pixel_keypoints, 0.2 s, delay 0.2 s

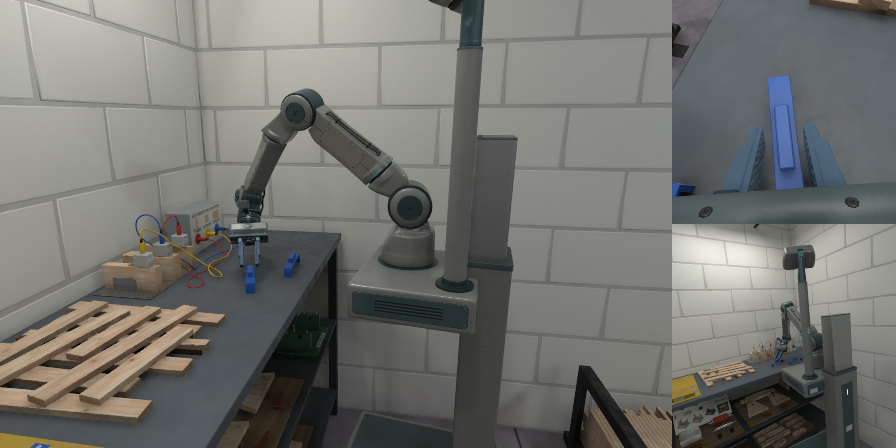R -249 110 1241, 11 86 -50, -99 4 -15, 32. Base. Camera 467, 0 -97 -24

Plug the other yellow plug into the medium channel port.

R412473518421524519403525519 B500500500
